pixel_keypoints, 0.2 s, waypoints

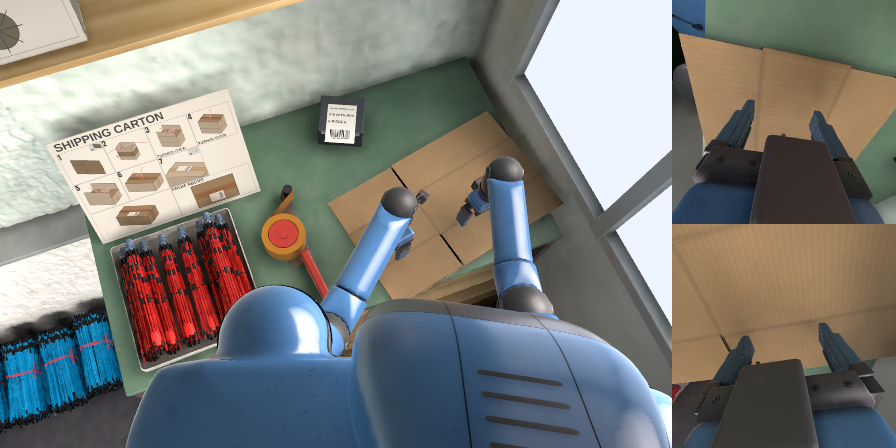R 357 -35 1480, -2 33 94, 85 -49 19, 94. L 134 41 1455, 0 37 93, -53 -79 32, 80. Base. Camera 1416, 0 -37 -93

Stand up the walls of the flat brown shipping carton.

R652454507621496506657465506 L557499507542502506564550506 B501500501
